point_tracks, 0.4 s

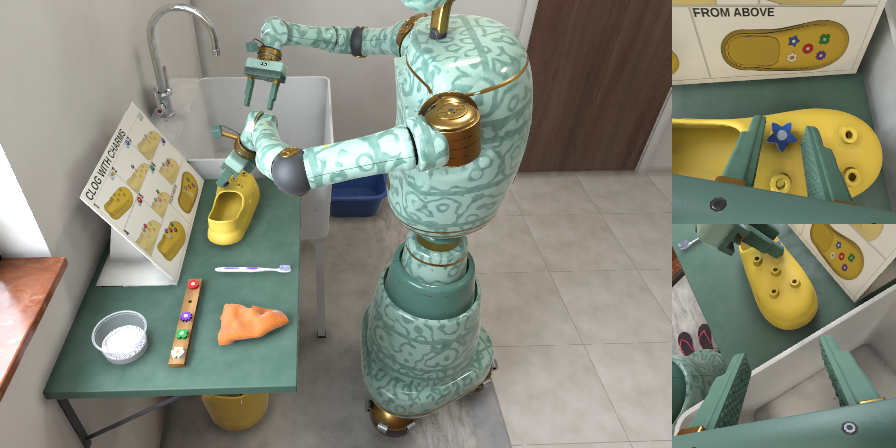R -219 -341 1535, -21 98 -1, -95 -21 23, 60. L -296 -122 1434, -56 52 65, 27 -62 73, 32. Base. Camera 939, 0 -77 -64
0: (266.8, 61.4, 1.536)
1: (270.7, 104.8, 1.525)
2: (244.9, 100.5, 1.544)
10: (243.9, 149.4, 1.357)
11: (227.5, 171.5, 1.453)
12: (219.3, 182.4, 1.415)
base: (0.000, 0.000, 0.000)

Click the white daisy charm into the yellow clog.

0: (266.8, 61.5, 1.536)
1: (270.7, 104.9, 1.525)
2: (244.9, 100.6, 1.544)
10: (239.2, 153.6, 1.302)
11: (221.1, 177.2, 1.395)
12: (213.6, 188.9, 1.357)
